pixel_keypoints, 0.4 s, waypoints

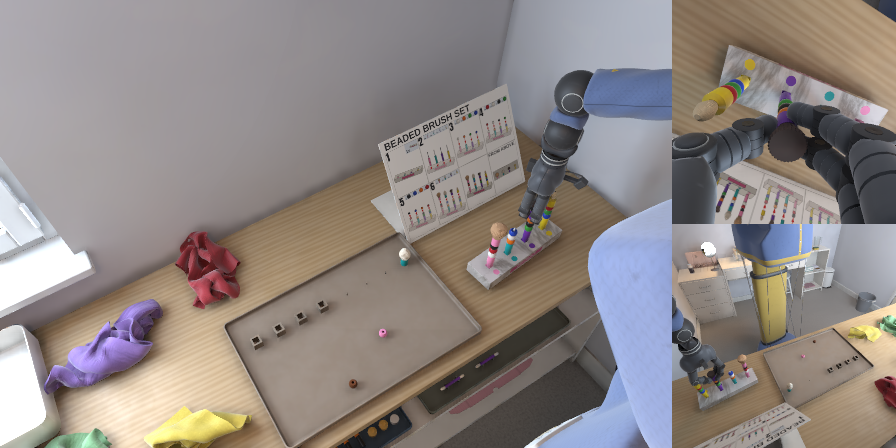R 496 -34 1387, 5 61 79, -59 66 -47, 5, tips 0 -16 176, 15 12 177, -15 11 177. Base. Camera 1258, -6 -61 -79

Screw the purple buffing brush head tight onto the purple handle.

R708429499699469502692487495t500492501i500510501m500511501 B500500500
